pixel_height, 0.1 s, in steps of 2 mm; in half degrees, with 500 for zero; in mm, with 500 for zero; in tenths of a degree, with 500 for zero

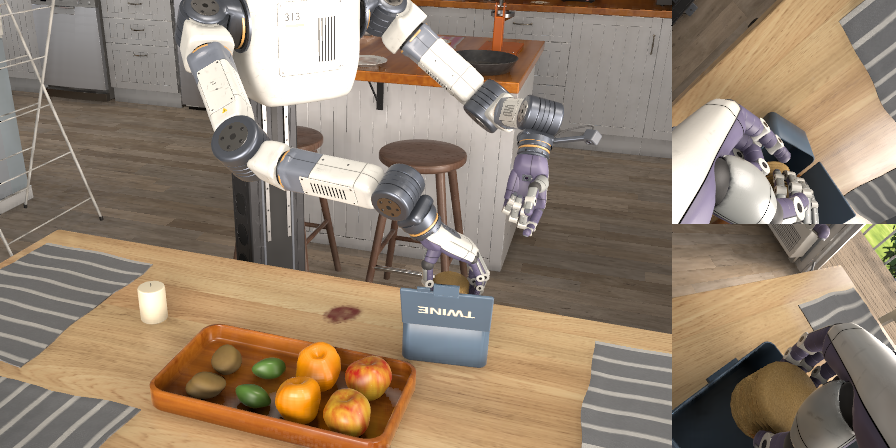R 202 641 1166, 0 100 0, 99 0 16, 55, tips 15 12 124, 21 82 125, 4 82 125, -13 77 121, -27 80 109. L 347 544 1244, -35 25 -90, -9 -97 -23, 19, tips 15 -23 124, 15 -70 125, 7 -44 74, -10 -40 66, -21 -40 59. Base. Camera 1535, 0 40 91, 100 0 0

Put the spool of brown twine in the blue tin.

R448305429500500500485t501513499i500492499m500494499r500500500l500500500 L527220495500500500499t500500500i500501500m500500500r500500500l499500499 B500500500
